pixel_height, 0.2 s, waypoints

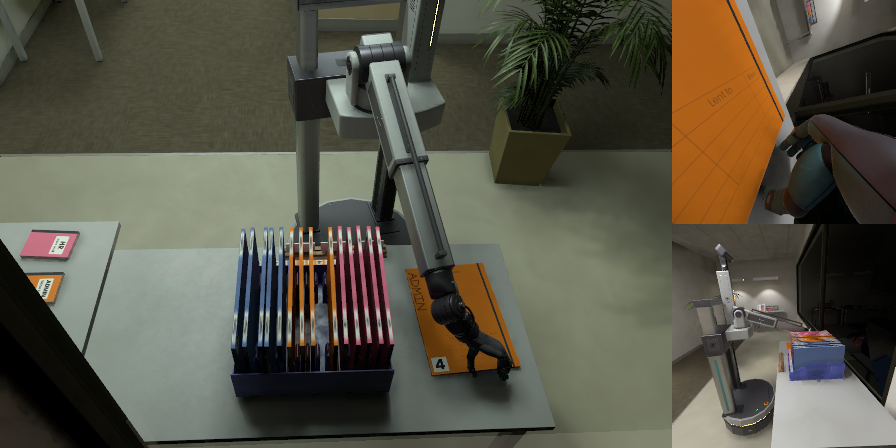R 450 1335 629, 8 84 -53, 100 -7 5, 53, tips 15 13 122, 21 82 123, 4 82 123, -13 82 119, -28 84 106. Base. Camera 1359, 2 76 65, 100 -3 0

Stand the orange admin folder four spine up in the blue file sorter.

R482362021500500500501t500499500i500500500m500500500r500501500l500500500 B500500500
